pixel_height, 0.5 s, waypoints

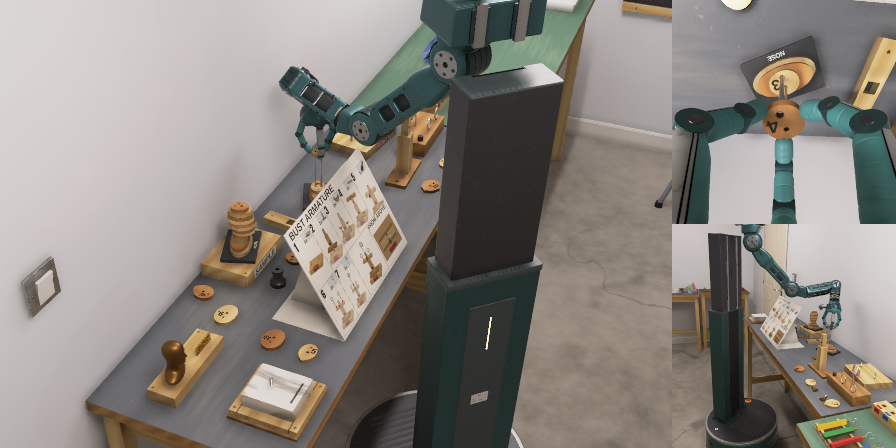R -44 1244 2078, 2 100 -1, -77 1 -64, 34, tips 0 -25 151, 21 12 151, -22 13 151. Base. Camera 1409, 0 58 81, 100 0 0

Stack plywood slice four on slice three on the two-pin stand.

R317164115500500501485t500509497i489494495m509494496 B500500500
